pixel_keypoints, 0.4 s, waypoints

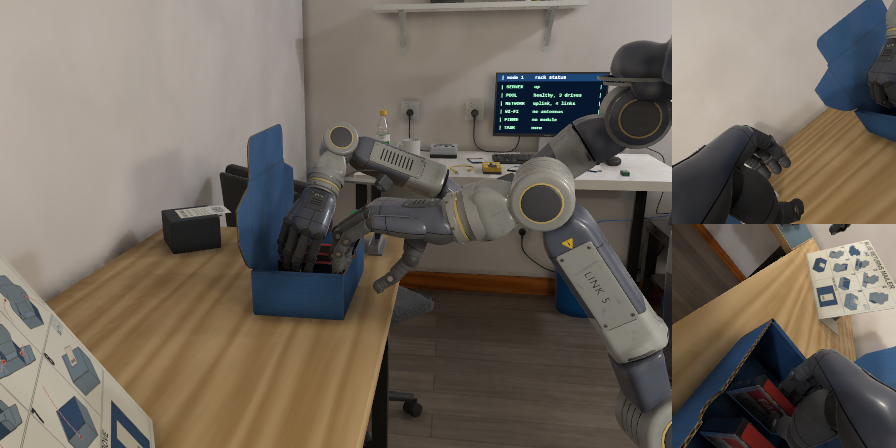R -53 79 1106, -25 92 31, -18 27 -95, 11, tips 15 31 124, 21 57 126, 3 57 125, -13 55 122, -27 52 110. L 35 58 783, -47 77 42, 81 57 -14, 38, tips 15 -20 125, 21 -73 125, 4 -73 125, -12 -74 122, -27 -76 109. Base. Camera 1238, -1 -96 -27

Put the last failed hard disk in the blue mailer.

R485458496471547503466559490t499492500i500513499m500510500r500513500l499512500 L535371601508498593472459593t500500500i500500500m500500500r500499500l500500500 B500500500
